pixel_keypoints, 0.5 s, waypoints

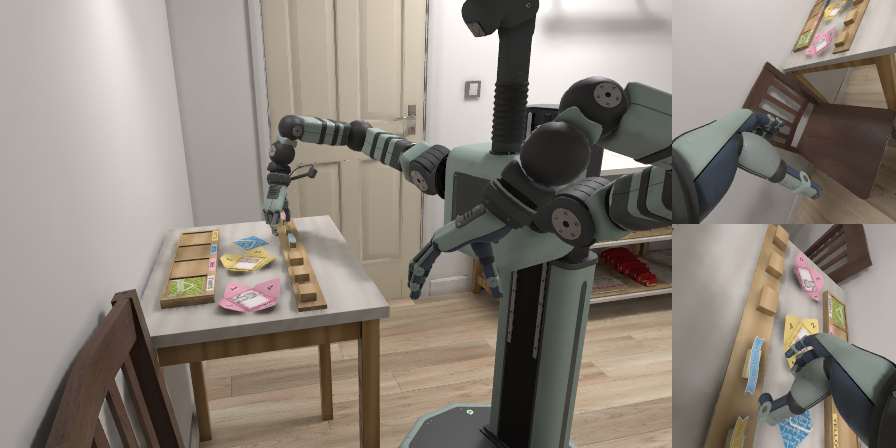R -147 9 1316, 12 84 53, -34 54 -77, 40, tips 13 3 97, 13 75 98, 5 37 62, -8 34 56. L 154 82 617, 4 95 32, 97 4 -22, 81, tips 13 10 103, 18 -89 104, 3 -89 105, -11 -90 102. Base. Camera 476, -3 -95 -31

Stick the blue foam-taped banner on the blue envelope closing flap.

R438446502449496500442511504t499500500i500501500m500500501r500500501 L621457505658595504578587504 B499499501
